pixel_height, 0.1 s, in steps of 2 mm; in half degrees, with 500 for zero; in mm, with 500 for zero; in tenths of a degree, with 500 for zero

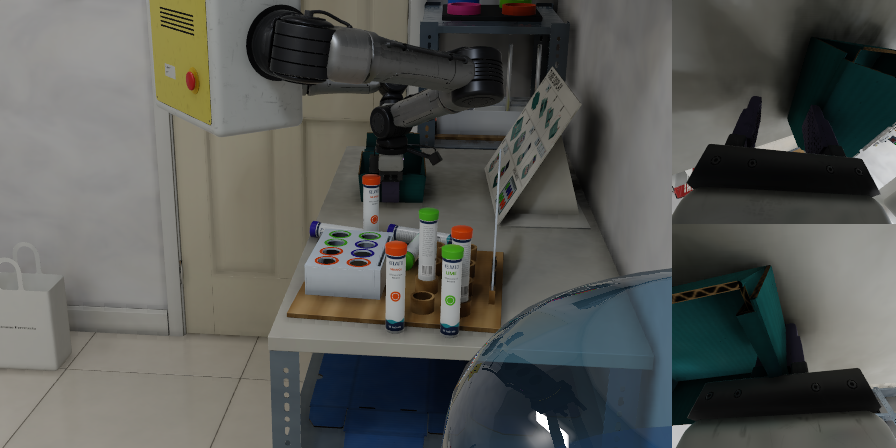R 121 653 2011, 0 100 -1, -7 -1 -100, 9. L 138 611 2268, -3 87 -49, -6 -49 -87, 52. Base. Camera 1528, 0 34 94, 100 0 0

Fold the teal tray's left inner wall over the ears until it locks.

R389199432498500500499 L391142466498500501501 B500500500
